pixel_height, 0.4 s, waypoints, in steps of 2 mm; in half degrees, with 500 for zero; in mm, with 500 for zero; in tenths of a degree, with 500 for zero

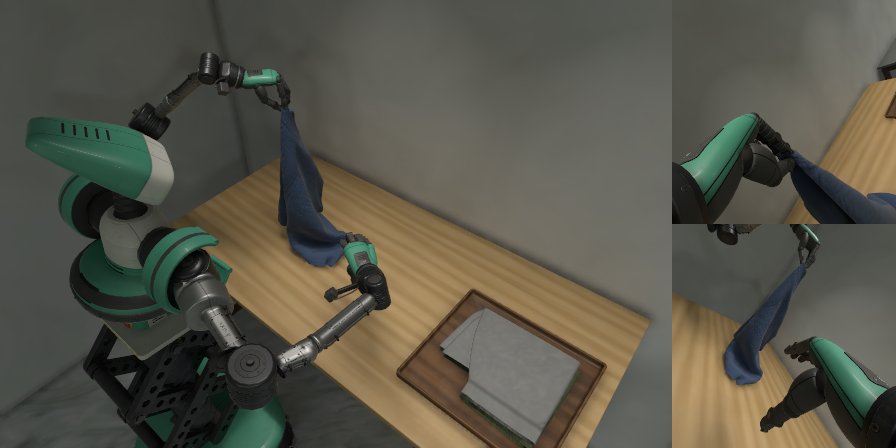R -11 927 871, -14 82 56, -20 -57 79, 96, tips 15 -12 123, 21 106 124, 4 106 125, -13 107 122, -28 104 102. L -176 639 1207, 44 90 9, -87 45 -20, 0, tips 16 -34 123, 21 -48 125, 5 -48 126, -12 -47 122, -28 -48 109. Base. Camera 1930, -3 67 74, 100 5 0

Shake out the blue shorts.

R349261502 L278087675502498492500t504467484i497520490m500511494r500499500l500499500 B500500500
